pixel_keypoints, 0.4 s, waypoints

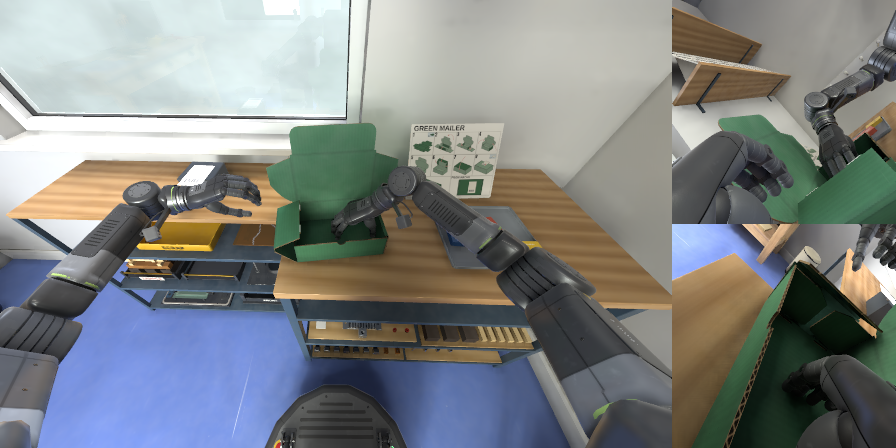R 56 34 657, -2 63 78, -100 -2 -1, 89, tips 9 -4 124, 21 98 126, 4 102 125, -13 99 122, -27 96 106. L -217 -43 573, 74 29 61, -65 57 51, 36, tips 15 -21 125, 21 -72 125, 4 -73 125, -12 -73 121, -28 -75 110. Base. Head 0 42. Camera 520, 0 -68 -73

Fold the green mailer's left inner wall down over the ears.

R523481518534523514503522514t506510502i500494501m500497501r500499500l499503498 L373486542422506525428488529t500500500i500501500m500501500r500500500l500500500 B500500500 E502497
